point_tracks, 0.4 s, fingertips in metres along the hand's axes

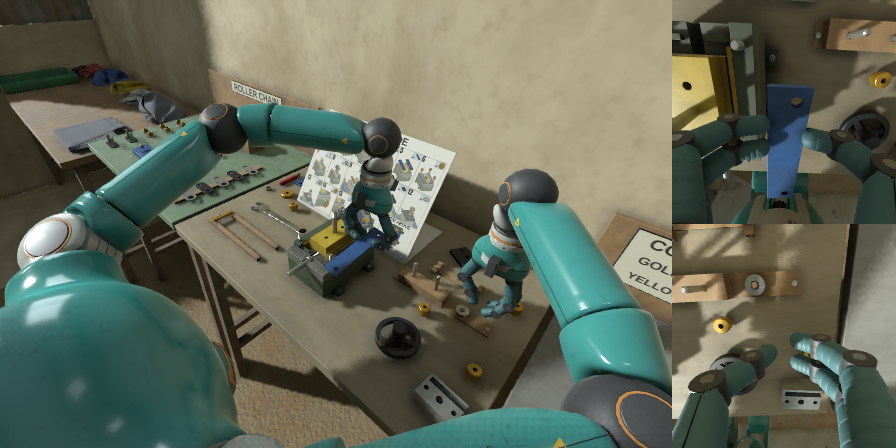R 269 144 624, -2 80 60, 72 43 -54, 11, tips 0 -15 146, 12 13 146, -12 13 146. L 66 38 741, -6 82 57, 72 43 -55, 26, tips 0 24 130, 12 -20 130, -12 -19 131. Base. Camera 1453, 2 -79 -61
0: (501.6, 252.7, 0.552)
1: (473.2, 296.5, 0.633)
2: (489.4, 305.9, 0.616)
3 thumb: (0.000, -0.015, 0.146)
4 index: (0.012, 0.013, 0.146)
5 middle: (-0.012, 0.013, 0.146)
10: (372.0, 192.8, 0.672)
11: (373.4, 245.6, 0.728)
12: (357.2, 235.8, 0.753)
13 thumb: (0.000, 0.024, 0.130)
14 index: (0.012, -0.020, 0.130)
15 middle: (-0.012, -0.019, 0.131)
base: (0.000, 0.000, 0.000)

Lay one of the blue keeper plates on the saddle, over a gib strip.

0: (501.7, 252.8, 0.551)
1: (473.2, 296.6, 0.633)
2: (489.5, 306.0, 0.616)
3 thumb: (0.000, -0.015, 0.145)
10: (368.4, 174.0, 0.722)
11: (364.8, 224.8, 0.775)
12: (354.4, 218.9, 0.793)
13 thumb: (0.000, 0.005, 0.118)
14 index: (0.012, -0.006, 0.123)
15 middle: (-0.012, -0.006, 0.123)
